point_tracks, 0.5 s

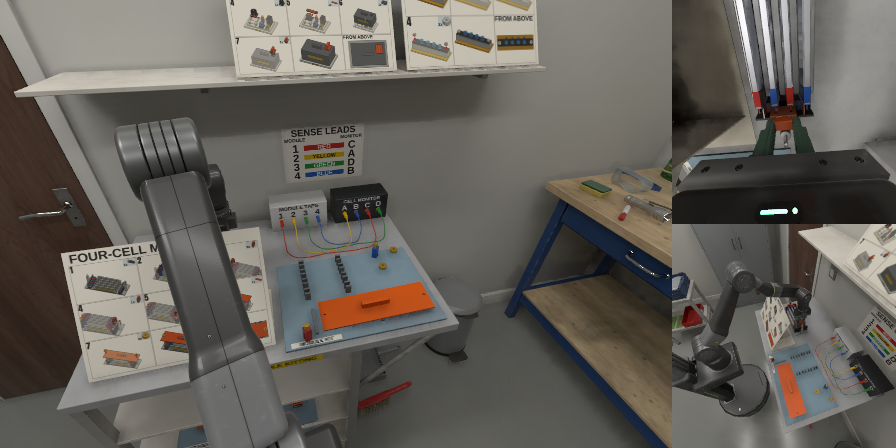R -320 71 920, 1 81 59, -22 -57 79, 23. Base. Camera 711, 0 -81 -58
0: (216.8, 213.7, 0.849)
1: (225.8, 252.0, 0.903)
2: (226.6, 242.7, 0.937)
base: (0.000, 0.000, 0.000)

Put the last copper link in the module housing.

0: (219.2, 220.5, 0.863)
1: (228.1, 255.2, 0.926)
2: (228.5, 250.9, 0.942)
